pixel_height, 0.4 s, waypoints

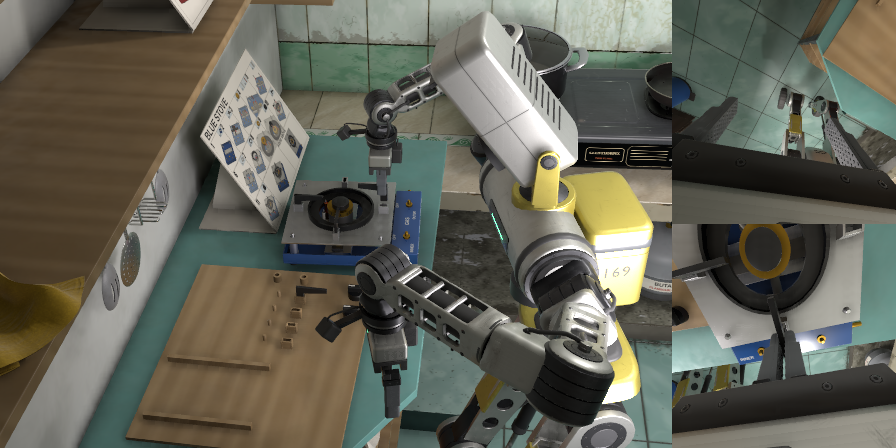R 45 1197 1689, 0 100 1, 11 -1 99, 5. L 25 1017 947, 0 100 0, -11 0 99, 110. Base. Camera 1338, -3 61 79, 100 5 0

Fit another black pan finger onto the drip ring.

R381190133500499500495 L385378321 B500500500
